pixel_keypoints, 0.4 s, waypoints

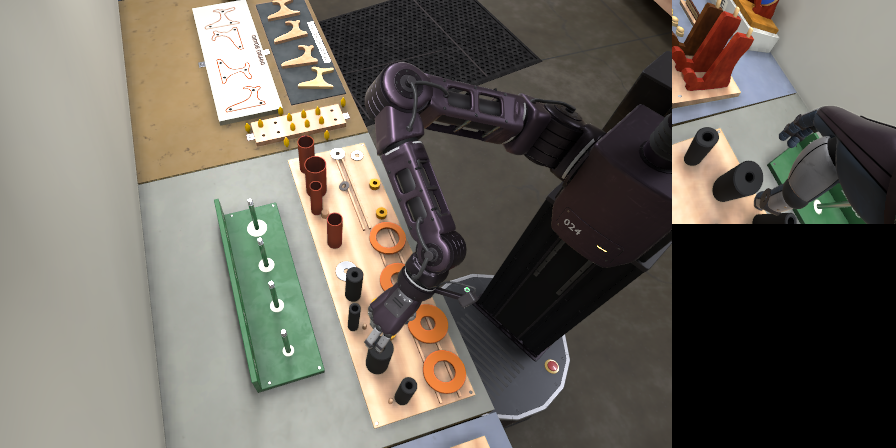R 100 196 852, 0 52 85, -75 56 -35, 61, tips 13 3 105, 20 76 106, 5 76 105, -8 34 55, -18 33 50. Base. Camera 1028, 1 -52 -85

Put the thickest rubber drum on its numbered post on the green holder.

R553646576562657567530699567t500500500m500501500r500500500l500500500 B500500500
